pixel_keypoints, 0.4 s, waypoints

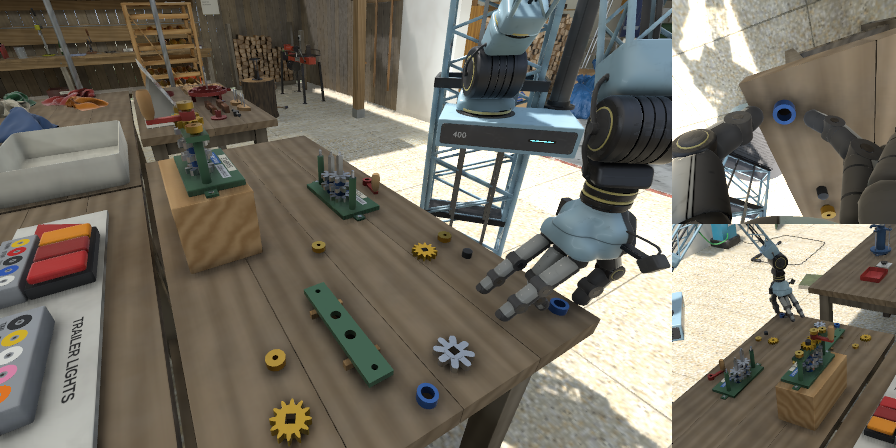R 376 120 570, 2 85 52, -99 9 -11, 47, tips 0 -36 176, 30 125 157, 0 34 178, -30 124 157. Base. Camera 436, -2 -85 -52

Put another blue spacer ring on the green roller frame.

R748524509737610507706616509t500506499i500497502m500492499r500499501 B500500500
